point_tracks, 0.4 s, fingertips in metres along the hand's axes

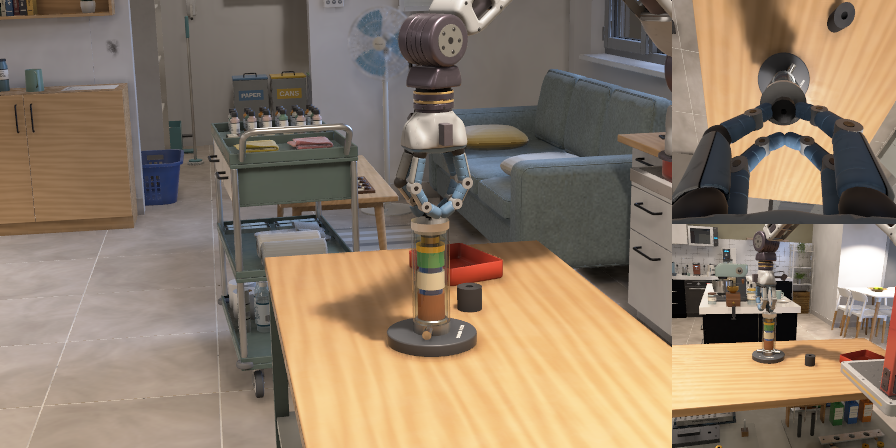R 148 -22 1624, 3 97 23, 95 -10 30, 20, tips 19 -18 146, 18 18 146, -18 6 142, -18 -5 142. Camera 572, -3 -97 -23
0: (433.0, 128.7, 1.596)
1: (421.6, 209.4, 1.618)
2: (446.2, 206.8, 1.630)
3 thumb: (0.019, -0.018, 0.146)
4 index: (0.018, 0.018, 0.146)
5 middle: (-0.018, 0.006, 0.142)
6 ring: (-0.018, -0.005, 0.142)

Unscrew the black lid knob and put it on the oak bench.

0: (433.8, 124.6, 1.596)
1: (427.0, 205.1, 1.619)
2: (442.2, 203.3, 1.628)
3 thumb: (0.018, -0.002, 0.140)
4 index: (0.016, -0.004, 0.137)
5 middle: (-0.018, -0.003, 0.138)
6 ring: (-0.018, 0.004, 0.138)
